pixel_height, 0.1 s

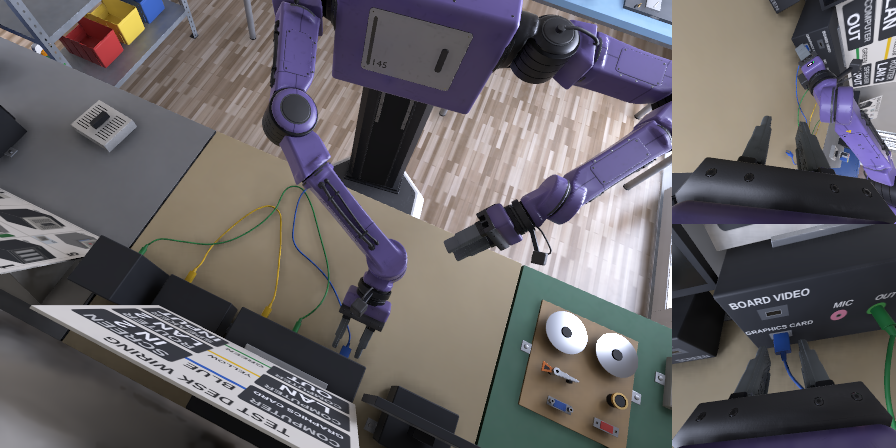R 78 833 75, -33 62 -72, -91 0 42, 41. L 298 725 260, -74 61 -27, -66 -74 12, 36. Base. Camera 869, 6 92 39, 100 -6 0

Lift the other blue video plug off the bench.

R352331063504496502513 L451252141497497499504
